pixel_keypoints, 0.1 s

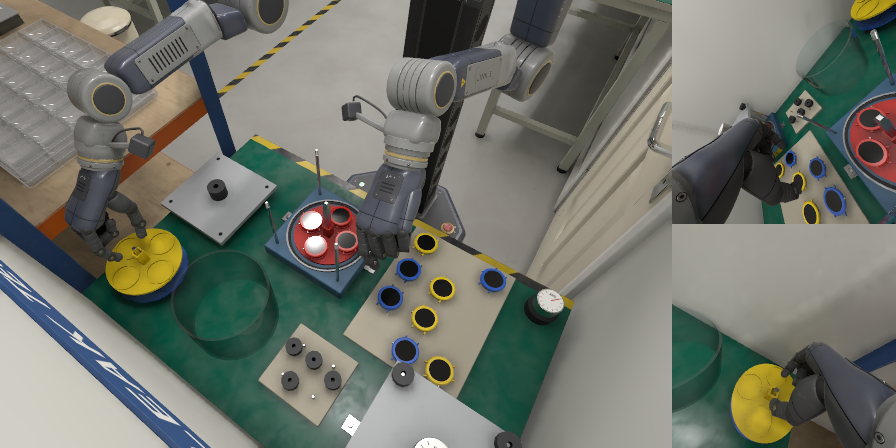R -345 32 672, 18 62 77, -55 71 -44, 22, tips 15 21 124, 15 72 126, 7 44 74, -10 40 66, -21 39 59. L 77 34 622, 22 65 72, 58 -69 44, 36, tips 15 -12 125, 15 -81 126, 6 -44 74, -10 -41 66, -21 -39 59. Base. Camera 691, -2 -54 -84

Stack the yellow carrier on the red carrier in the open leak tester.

R245455500303513501282543498t500500500i501500499m500500500r500500500l500500500 L566501515575551522559591523t500500500i500500500m500500499l500500500 B500500500
